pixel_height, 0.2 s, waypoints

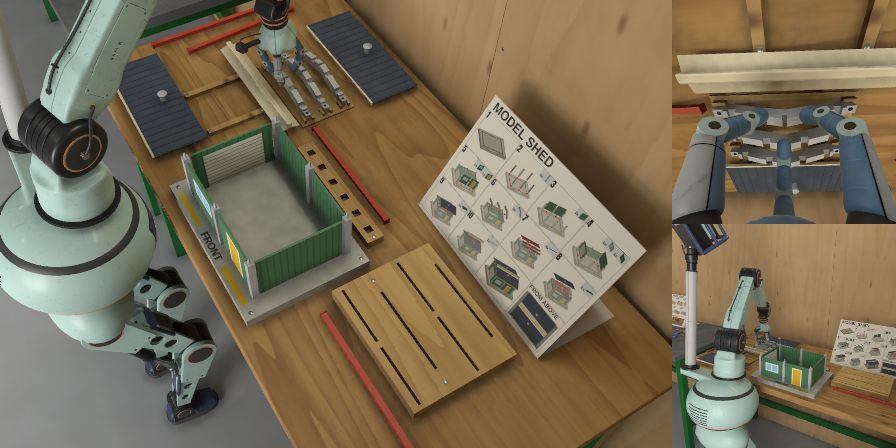R -125 1154 1298, 5 100 4, 3 -4 100, 41, tips 0 -29 147, 25 14 147, -25 14 147. Base. Camera 1218, 0 81 59, 100 0 0

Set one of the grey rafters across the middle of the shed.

R282073053i500500500m500500500 B500500500
